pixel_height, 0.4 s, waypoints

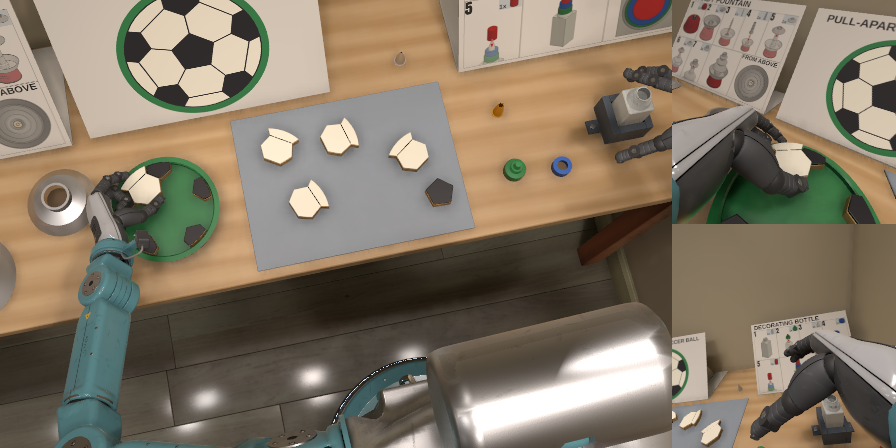R 407 1081 430, -78 59 20, 15 -13 98, 96, tips 15 -12 123, 21 106 124, 4 106 125. L -326 1323 396, 46 61 65, 82 0 -58, 38, tips 15 -9 125, 15 -81 126, 6 -44 67. Base. Camera 1352, 0 97 25, 100 0 0

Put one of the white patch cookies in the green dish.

L140183049500500500506t500505500i500493500m500500501 B500501500
